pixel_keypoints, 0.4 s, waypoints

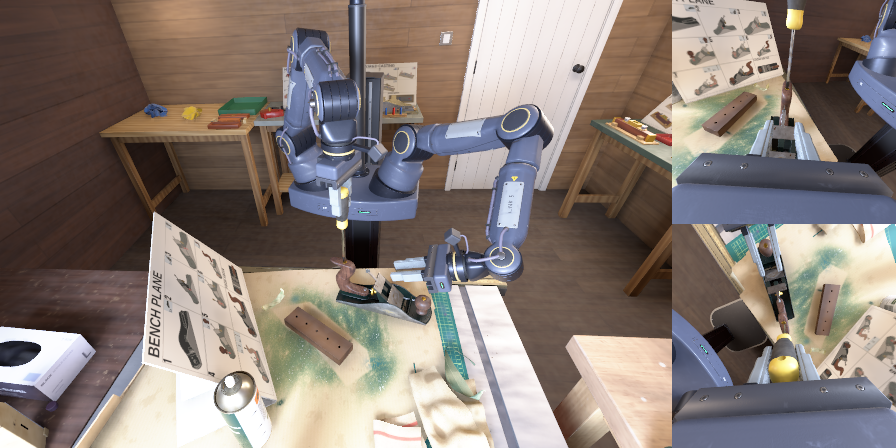R 12 -41 686, 5 80 60, -49 54 -68, 32. L 148 111 736, -85 15 50, 34 -57 75, 30. Base. Camera 670, -5 -80 -59

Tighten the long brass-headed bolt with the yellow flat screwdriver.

R503396501503468486507475515 L613562501563557500559579500 B500500500
